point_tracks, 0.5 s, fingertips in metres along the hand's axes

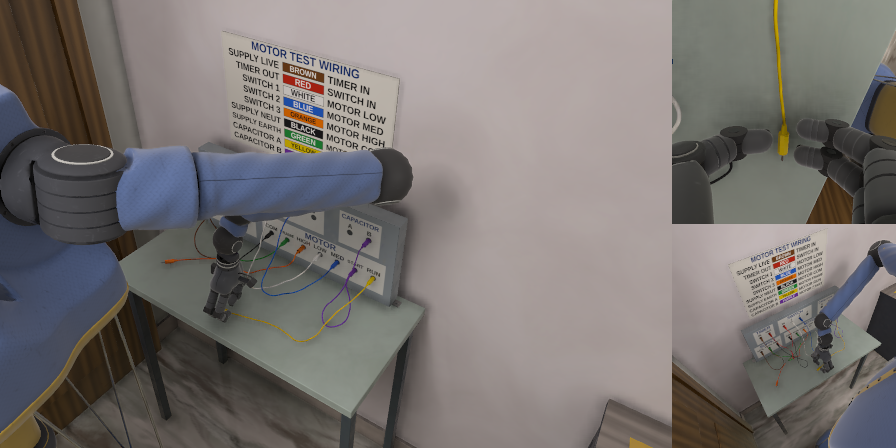R -311 242 1575, -13 77 63, -40 54 -74, 22, tips 0 -23 159, 15 22 160, -15 21 160. Camera 1178, 3 -79 -61
0: (226.6, 278.1, 1.500)
1: (230.4, 302.9, 1.591)
2: (222.3, 312.5, 1.559)
3 thumb: (0.000, -0.023, 0.159)
4 index: (0.015, 0.022, 0.160)
5 middle: (-0.015, 0.021, 0.160)

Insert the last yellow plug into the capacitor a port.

0: (227.0, 282.8, 1.510)
1: (230.6, 306.9, 1.601)
2: (222.7, 316.6, 1.570)
4 index: (0.015, 0.021, 0.160)
5 middle: (-0.015, 0.022, 0.160)
